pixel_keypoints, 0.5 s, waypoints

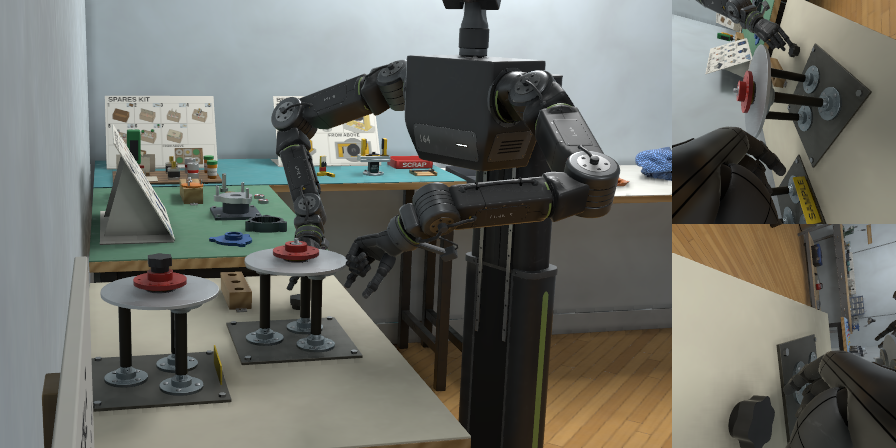R -79 148 2149, -48 87 -16, 59 18 -79, 45, tips 13 0 105, 13 79 106, 5 37 62, -9 34 56, -18 33 49. L 39 111 1680, -53 84 -8, 45 20 -87, 36, tips 12 -6 104, 13 -72 105, 5 -37 62, -8 -34 56, -18 -33 50. Base. Camera 649, 2 -98 -21

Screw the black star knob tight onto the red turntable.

R489536502457602501471611504t500506500i500494500m500500500r500500500l500499501 L557507500528598501515587499t500500500i500500500m500500500r500500499l500500500 B500500500
